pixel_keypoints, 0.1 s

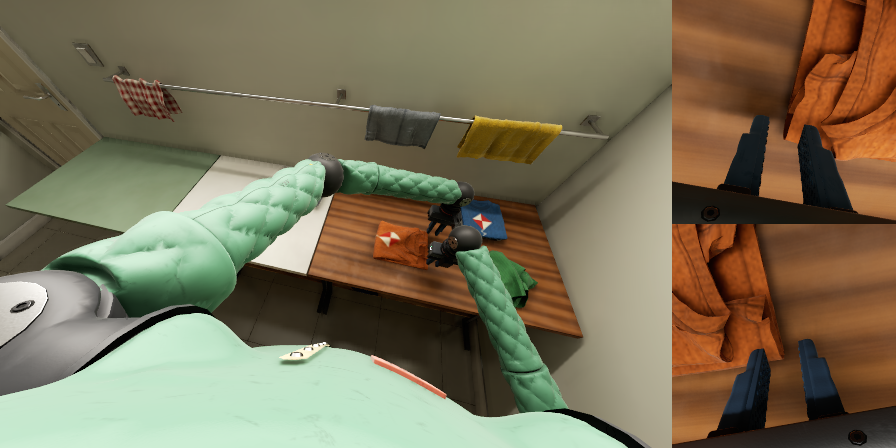R 371 147 854, -7 48 88, 97 24 -5, 24. L 406 31 937, -12 65 75, -96 -26 7, 24. Base. Camera 826, -1 -59 -81

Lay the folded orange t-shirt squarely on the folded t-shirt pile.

R612538500588553500602558500 L609480500588506501602511500 B500500500
